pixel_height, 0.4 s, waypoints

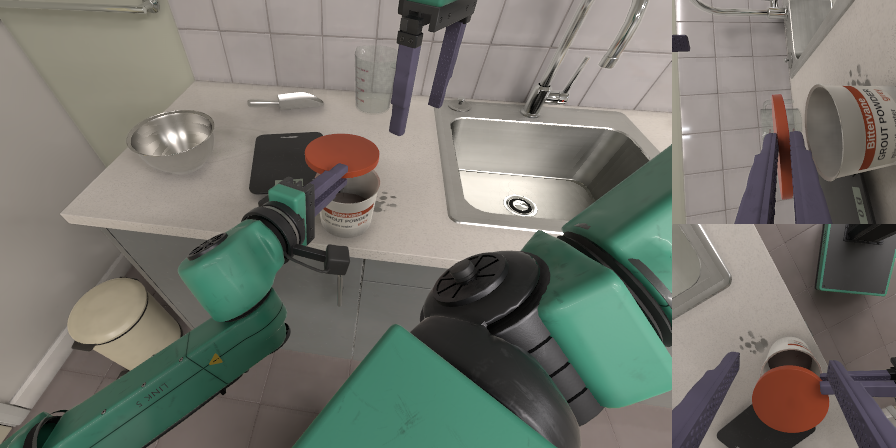R 104 194 361, 0 100 0, -67 0 -74, 80. L 5 296 352, 48 20 85, -4 98 -20, 10. Camera 452, 0 75 66, 100 0 0

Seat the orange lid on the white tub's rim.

R418109257500500500500 L344182153500502500490
